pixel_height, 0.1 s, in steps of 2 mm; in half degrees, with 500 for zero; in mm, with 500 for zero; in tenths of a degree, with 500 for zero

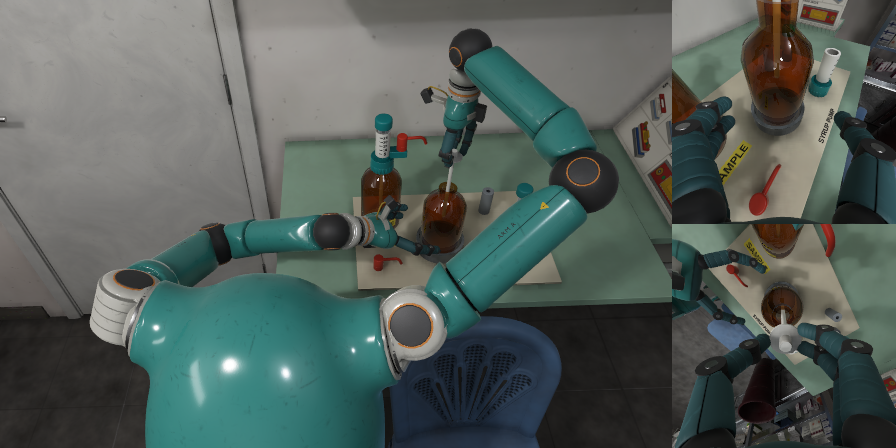R 215 723 862, 1 100 3, 53 -3 85, 29, tips 0 -23 145, 12 23 146, -12 23 146. L 147 894 813, 77 47 43, 48 1 -88, 113, tips 0 66 146, 12 -64 147, -12 -64 147. Base. Camera 1880, -2 73 68, 100 3 0

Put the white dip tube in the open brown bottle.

R450168559500500500485t500508497i500494498m500495499 L415229493500500500501t500500500i500500500m500500500 B500500500
